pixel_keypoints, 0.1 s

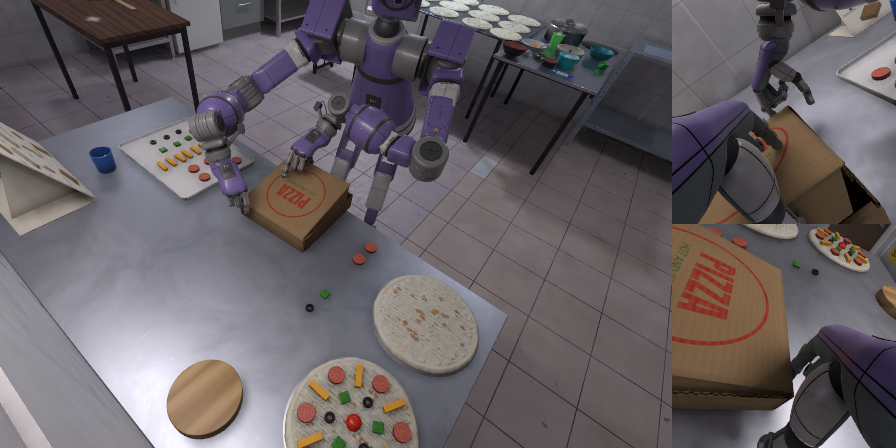R -271 -67 1000, -7 53 84, 49 75 -44, 42, tips 15 8 124, 15 86 125, 6 43 74, -10 40 66. L -117 -164 1060, -29 71 64, 63 -36 69, 62, tips 15 7 124, 16 -97 125, 6 -44 74, -10 -40 66. Base. Camera 759, 12 -68 -72

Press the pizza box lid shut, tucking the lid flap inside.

R398422500401454498408473502t500500500i500499501m500500500r500501499 L470369504468416499453425509t500493501i500500499m500500500r500500500
